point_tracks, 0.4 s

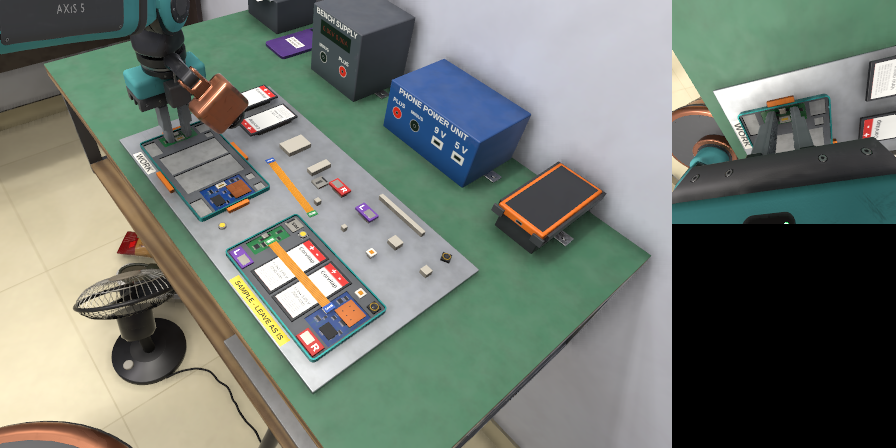R -266 -156 817, -8 65 75, 78 -43 46, 20. Camera 561, 8 -65 -75
0: (163.2, 65.9, 0.727)
1: (165.0, 134.2, 0.808)
2: (187.1, 126.1, 0.826)

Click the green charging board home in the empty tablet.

0: (164.5, 72.7, 0.734)
1: (166.2, 139.7, 0.816)
2: (188.0, 131.4, 0.834)
